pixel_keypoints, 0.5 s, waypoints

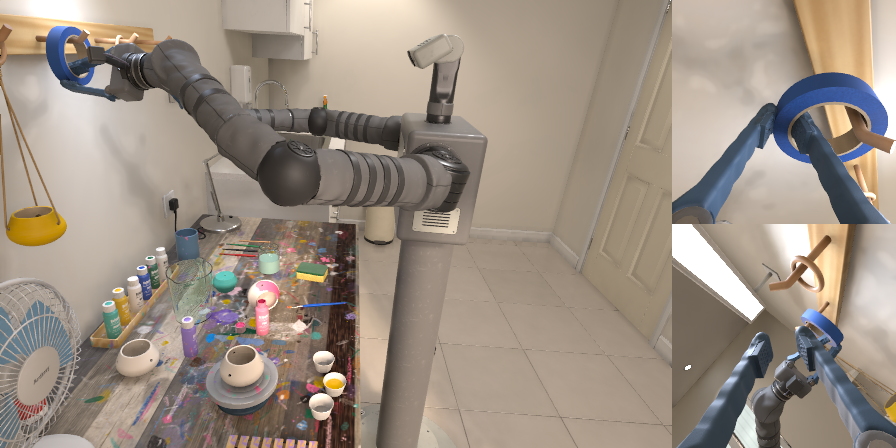R -438 -392 1069, -36 -27 -89, -80 59 14, 26. L -533 -296 830, -96 -3 28, 7 -99 12, 16. Camera 714, 5 -92 -39

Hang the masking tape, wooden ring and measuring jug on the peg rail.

R362312500 L286276501240262502236301499
